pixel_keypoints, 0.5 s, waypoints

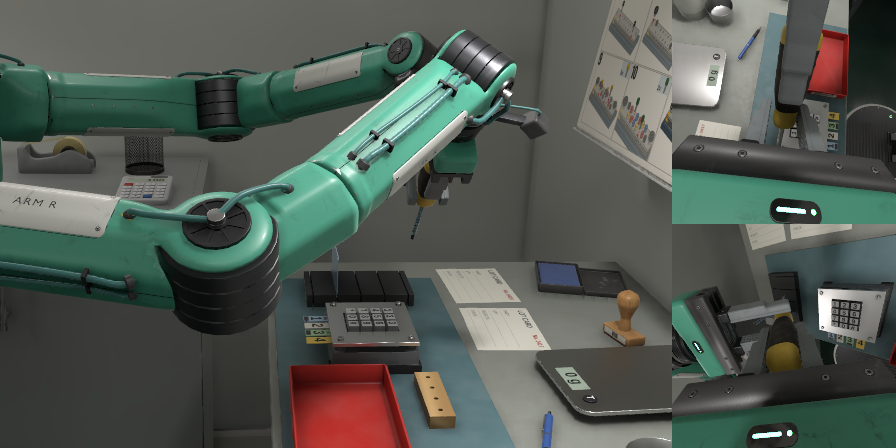R 123 -58 1170, -12 51 85, 5 86 -50, 29. L 120 -39 1204, 4 90 -44, -100 0 -8, 30. Base. Camera 559, 3 -95 -31

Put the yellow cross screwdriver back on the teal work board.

R616346500591395506598468494 L583338500583454501598454499 B500500500
